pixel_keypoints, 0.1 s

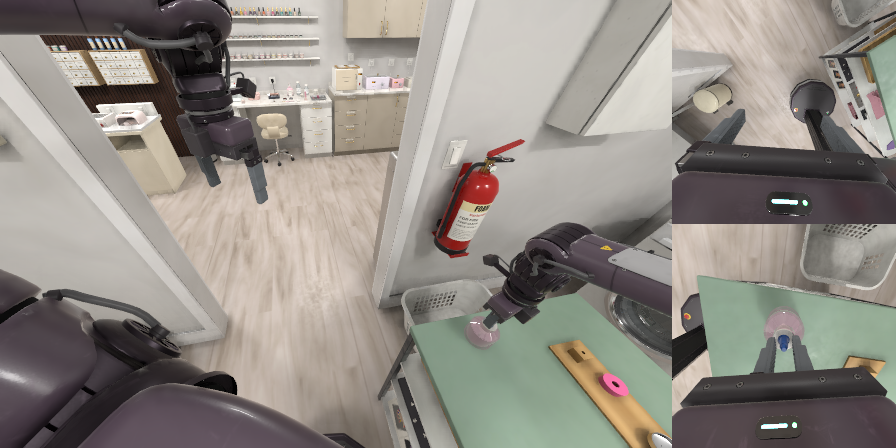R 406 248 578, 1 75 66, 91 -28 31, 23. L -183 -68 412, 0 75 66, 88 31 -35, 110. Base. Camera 1533, 0 -75 -66

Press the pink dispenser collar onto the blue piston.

R685598473654643477666633477 L376340500427457500376431500 B500500500
